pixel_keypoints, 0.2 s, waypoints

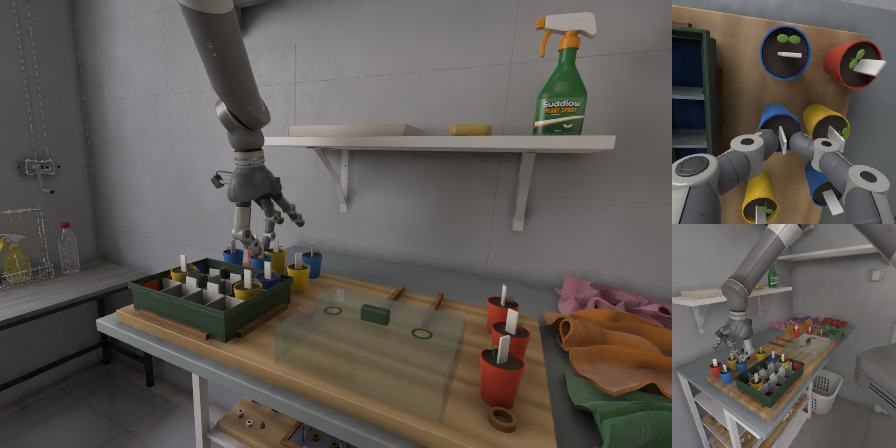R -167 44 744, 4 94 34, 41 -32 85, 10, tips 0 -18 176, 30 125 157, 0 15 178, -30 125 157. Base. Camera 294, 3 -98 -19

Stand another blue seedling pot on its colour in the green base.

R417449501421532504427526496t500504500i500500500m500496500r500500500 B499500500
